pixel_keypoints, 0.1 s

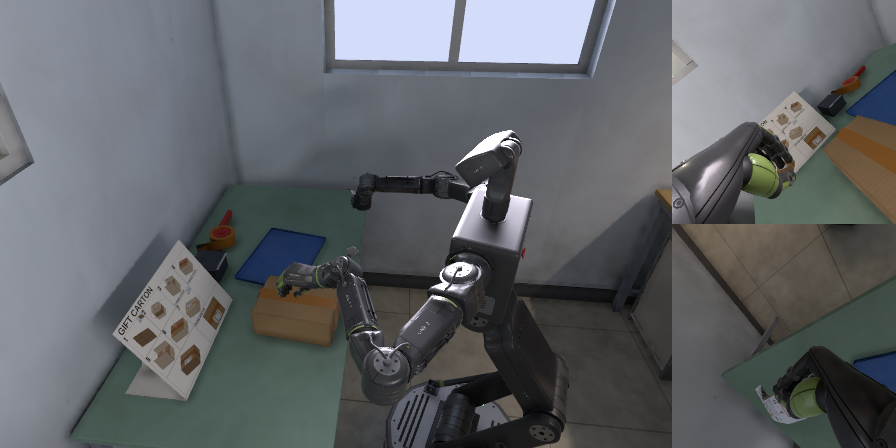R 111 -119 1967, -15 -33 93, 5 94 34, 0, tips 14 43 123, 21 48 125, 5 49 124, -12 43 120, -27 49 109. L -120 187 1283, -33 68 66, 84 53 -13, 10, tips 15 -34 125, 21 -59 125, 4 -59 125, -12 -60 122, -28 -62 109. Base. Camera 1177, -1 -82 -57

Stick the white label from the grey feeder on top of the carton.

R531469500525454500525461500t510525488i497479490m500492495r500500500l500500500 L468558500461602500452593500t500500500i500500500m500500500r500500500l500500500 B500502497
